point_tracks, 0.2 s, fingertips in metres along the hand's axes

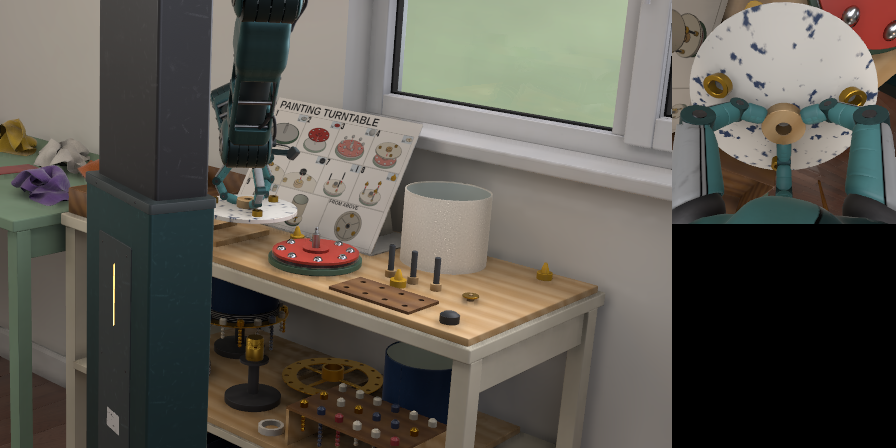R -186 -39 2371, -6 96 26, -58 18 -80, 41, tips 0 -29 137, 25 14 136, -26 15 136. Base. Camera 1449, 6 -97 -25
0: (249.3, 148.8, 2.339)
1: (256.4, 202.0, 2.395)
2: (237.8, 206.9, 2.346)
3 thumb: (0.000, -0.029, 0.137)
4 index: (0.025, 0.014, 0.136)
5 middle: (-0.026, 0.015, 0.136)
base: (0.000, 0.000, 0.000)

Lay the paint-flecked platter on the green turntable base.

0: (268.5, 147.6, 2.303)
1: (273.1, 202.3, 2.352)
2: (259.1, 206.0, 2.315)
3 thumb: (0.000, -0.016, 0.130)
4 index: (0.005, 0.002, 0.123)
5 middle: (-0.006, 0.003, 0.123)
